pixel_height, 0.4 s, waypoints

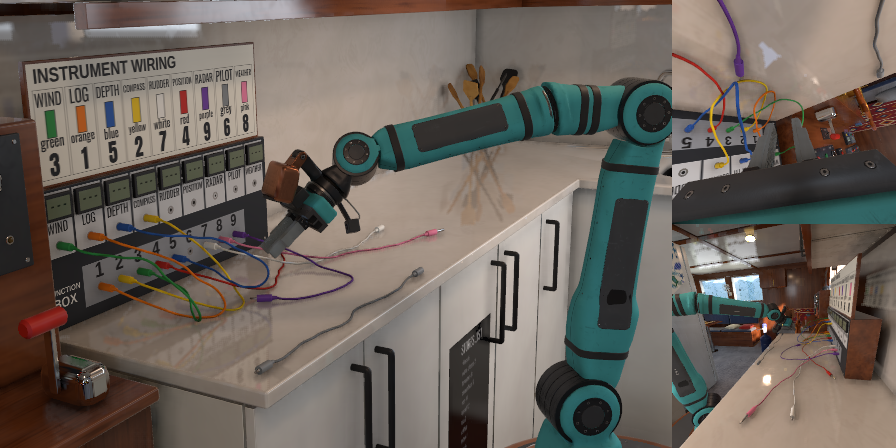R -124 422 1475, -68 64 -35, 46 1 -89, 23. Camera 541, -1 25 97, 100 2 0

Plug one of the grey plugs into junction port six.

R280301073499441500500
